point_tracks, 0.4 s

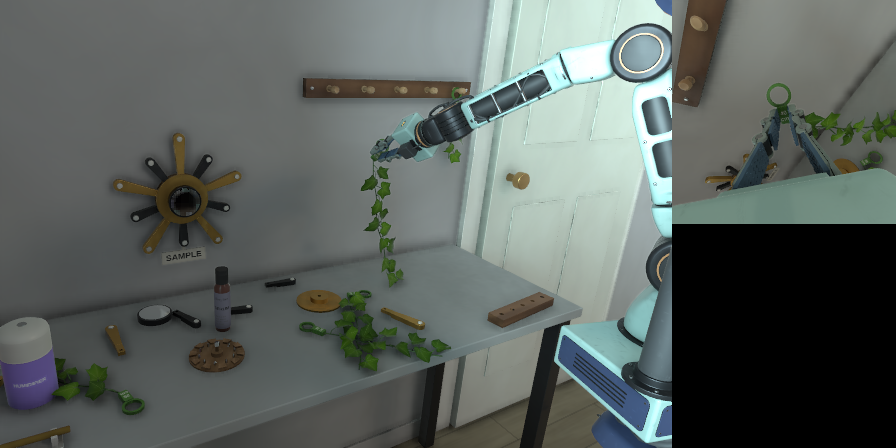R 117 -185 1306, -48 11 87, 71 63 31, 16. Base. Camera 635, 5 -94 -32
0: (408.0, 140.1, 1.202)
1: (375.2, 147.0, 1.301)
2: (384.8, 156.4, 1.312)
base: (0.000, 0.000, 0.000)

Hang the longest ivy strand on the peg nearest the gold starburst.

0: (399.3, 132.0, 1.195)
1: (366.3, 134.3, 1.292)
2: (375.8, 140.5, 1.307)
